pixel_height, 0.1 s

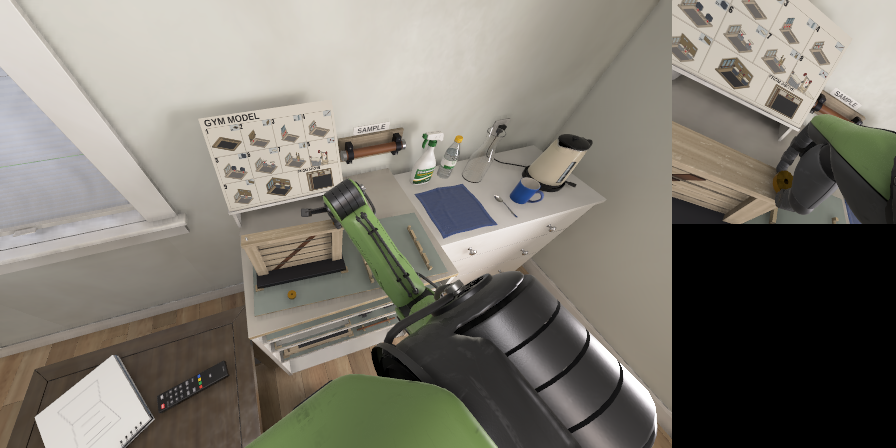R -2 561 455, 1 100 1, -6 -1 100, 10, tips 7 28 124, 19 62 125, 6 44 70, -10 42 62. Base. Head -33 52. Camera 791, 0 79 62, 100 0 0

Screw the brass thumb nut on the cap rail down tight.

R335219230500501500504t508497500i496505500m500500499r500500500 B500500500
